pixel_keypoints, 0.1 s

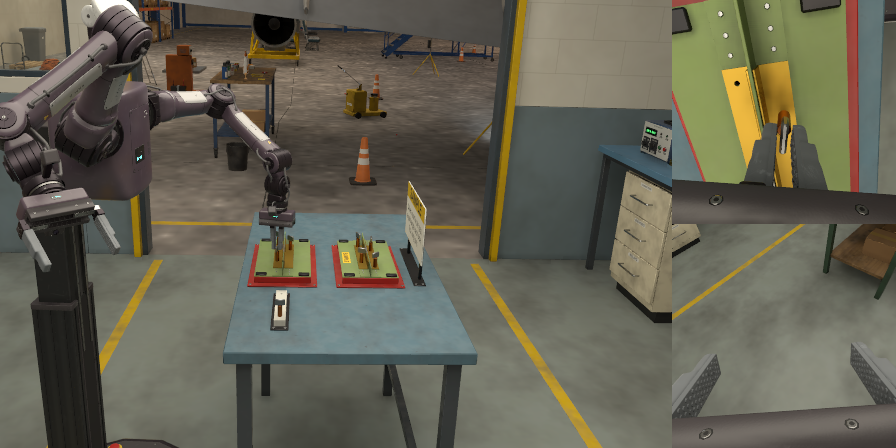R -424 50 1103, 56 76 -33, -68 20 -71, 110. L -193 71 2188, -3 95 31, -98 -9 17, 12. Base. Camera 853, 3 -95 -31

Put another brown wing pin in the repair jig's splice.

R216463501282530501208556501 L441480501433530502448532500 B500500500
